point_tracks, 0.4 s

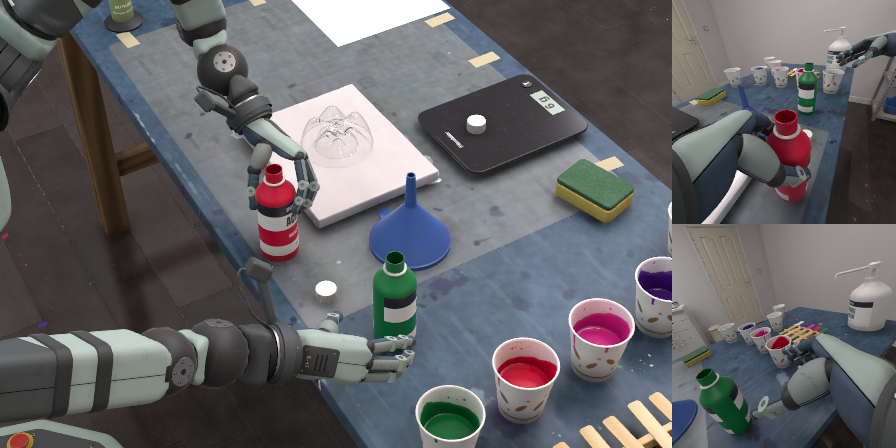R 40 122 1266, 44 -17 88, 87 31 -37, 78, tips 13 -6 104, 17 85 106, 4 85 106, -10 85 102. L -78 -27 1506, -9 100 -1, -98 -9 15, 45, tips 13 -8 105, 18 -64 106, 3 -67 105, -11 -64 102. Camera 1104, -3 -73 -69
0: (322.5, 360.4, 1.160)
1: (332.0, 315.6, 1.284)
2: (409.0, 346.0, 1.248)
3: (0.013, -0.006, 0.104)
4: (0.017, 0.085, 0.106)
5: (0.004, 0.085, 0.106)
6: (-0.010, 0.085, 0.102)
10: (285.2, 114.0, 1.507)
11: (253.4, 200.6, 1.511)
12: (300.3, 204.9, 1.501)
13: (0.013, -0.008, 0.105)
14: (0.018, -0.064, 0.106)
15: (0.003, -0.067, 0.105)
16: (-0.011, -0.064, 0.102)

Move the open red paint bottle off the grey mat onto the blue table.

0: (322.7, 360.5, 1.160)
1: (332.1, 315.7, 1.285)
2: (409.3, 346.2, 1.248)
3: (0.012, -0.006, 0.104)
10: (287.7, 100.8, 1.490)
11: (261.0, 189.0, 1.494)
12: (297.5, 192.3, 1.486)
13: (0.015, -0.041, 0.097)
14: (0.017, -0.042, 0.100)
15: (0.004, -0.057, 0.103)
16: (-0.011, -0.058, 0.101)
